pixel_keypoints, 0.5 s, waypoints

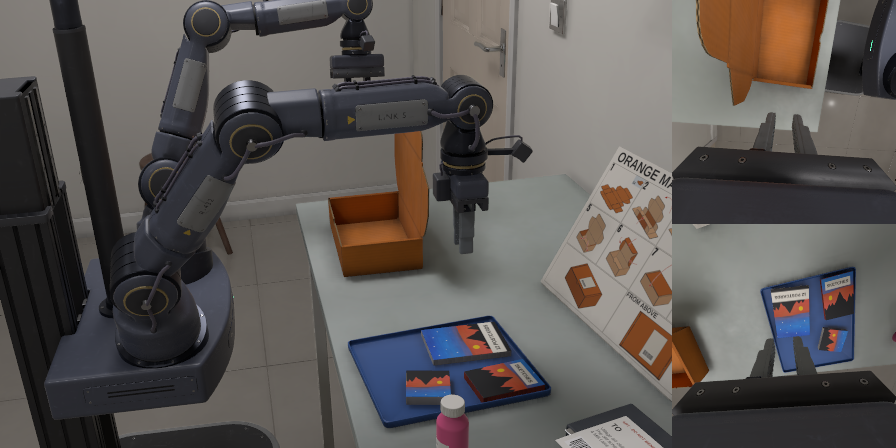R 199 27 1233, 6 91 41, 10 41 -91, 24. L 48 -244 1711, 4 98 21, -99 7 -15, 22. Base. Camera 733, -6 -91 -42

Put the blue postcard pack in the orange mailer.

R626504519618587532632625504 L519247500512332500531331500 B500499500
